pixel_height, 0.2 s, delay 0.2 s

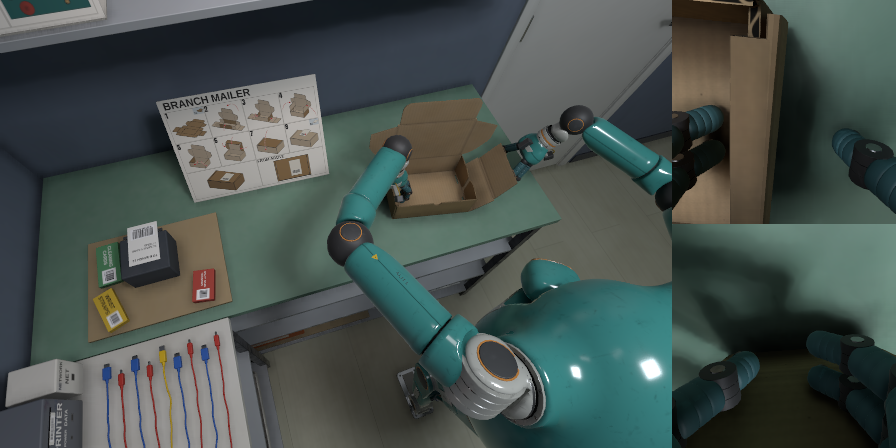R 494 886 639, -50 86 -5, 8 -1 -100, 28, tips 0 -24 145, 12 21 147, -12 22 147. L 168 941 574, 4 100 2, -99 4 -16, 64, tips 0 38 145, 12 -43 146, -12 -44 147. Base. Camera 959, 1 89 46, 100 -1 0

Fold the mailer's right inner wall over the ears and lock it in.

R484166108497527472501t500500500i500500500m500501499 L385200006499500503495t500500500i500504502m500505501 B500500500
